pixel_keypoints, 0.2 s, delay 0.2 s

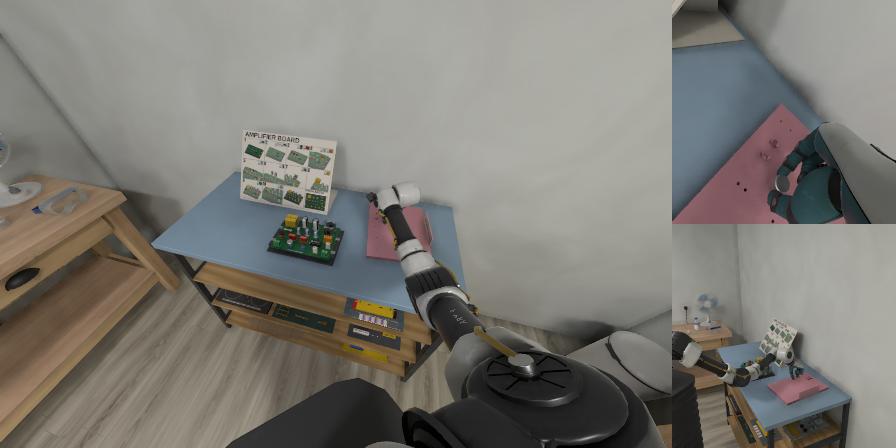R 193 -20 890, -1 73 68, -2 -68 73, 5, tips 15 33 124, 16 62 125, 6 44 70, -10 40 62, -21 39 57. Base. Head -26 41. Camera 636, 1 -73 -68

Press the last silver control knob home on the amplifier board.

R536446430533487442532484432t501510497i502490497m500500496r500500496l500500497 B500500500 E501500
